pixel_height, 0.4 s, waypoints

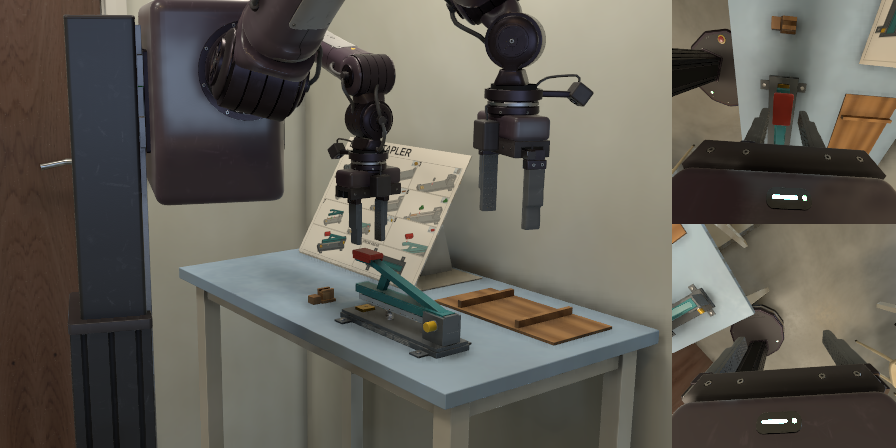R 216 216 1111, 0 100 0, 26 0 -96, 110. L 58 351 1570, 0 100 0, 82 0 57, 41. Base. Camera 506, 0 21 98, 100 0 0

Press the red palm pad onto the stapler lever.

R507209290500500500500 L358211186500500500536 B500500500
